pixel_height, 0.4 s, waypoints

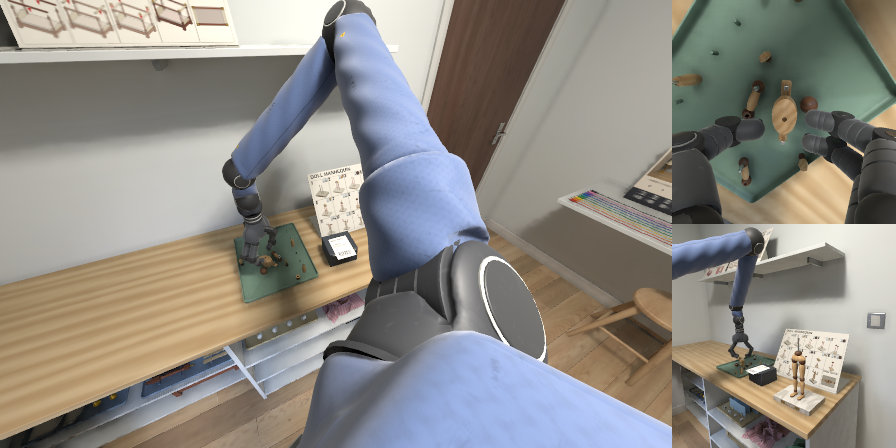R -280 657 592, -1 100 1, -39 1 -92, 42, tips 0 -33 158, 15 32 160, -15 32 160. Base. Head -56 40. Camera 724, 0 65 76, 100 0 0

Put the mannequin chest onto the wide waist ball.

R265259034500500500499t500500500i500500500m500500500 E501500
